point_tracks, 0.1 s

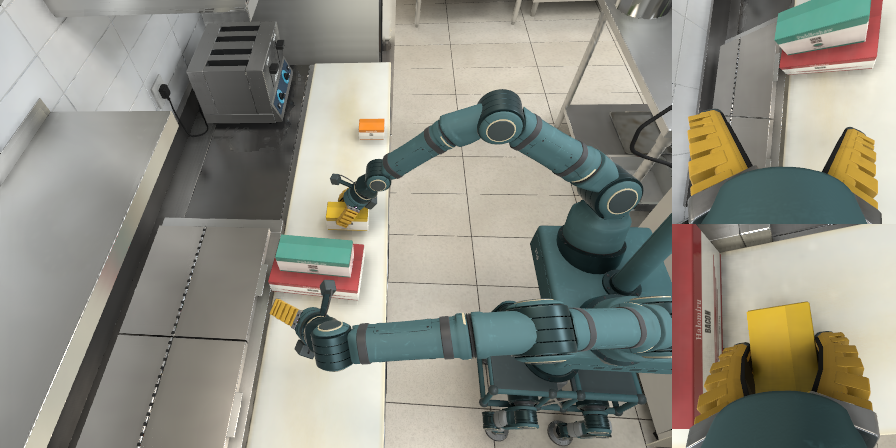R 20 -39 1334, -48 47 74, 8 -82 57, 59. L -72 195 944, -35 -7 94, 85 39 34, 87. Camera 1148, -8 -58 -81
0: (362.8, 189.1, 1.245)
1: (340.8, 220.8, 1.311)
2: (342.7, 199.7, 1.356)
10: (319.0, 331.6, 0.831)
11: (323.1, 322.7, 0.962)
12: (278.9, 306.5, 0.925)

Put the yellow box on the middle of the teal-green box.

0: (361.1, 182.5, 1.204)
1: (338.4, 214.0, 1.273)
2: (340.3, 195.0, 1.313)
10: (319.5, 331.7, 0.830)
11: (323.5, 322.8, 0.961)
12: (279.3, 306.5, 0.924)
